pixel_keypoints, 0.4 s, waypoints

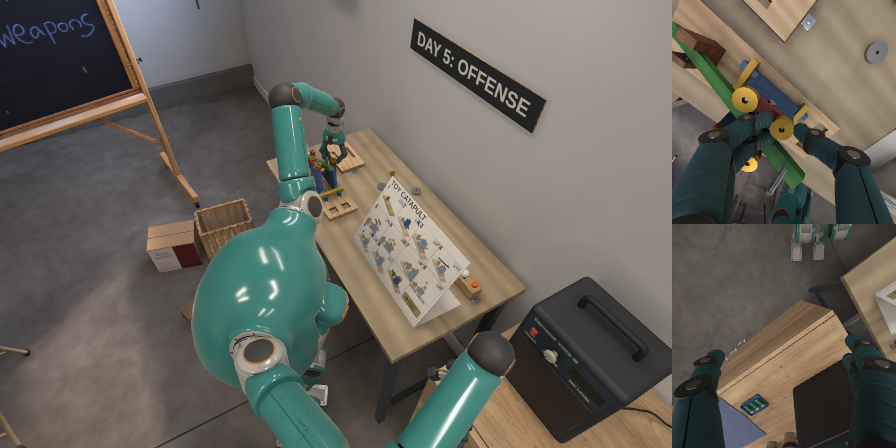R 252 366 830, 0 66 75, 12 -75 65, 126, tips 0 -75 146, 12 74 147, -12 74 147. L -10 -258 1600, -3 65 76, 91 32 -25, 20, tips 0 18 146, 12 -19 147, -12 -18 146. Base. Camera 1204, -1 -66 -75

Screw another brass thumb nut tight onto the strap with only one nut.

R635730501623820500618711501i500500500m500500500 L496366499497405498495400501t500494497i500507498m500502498 B500500500
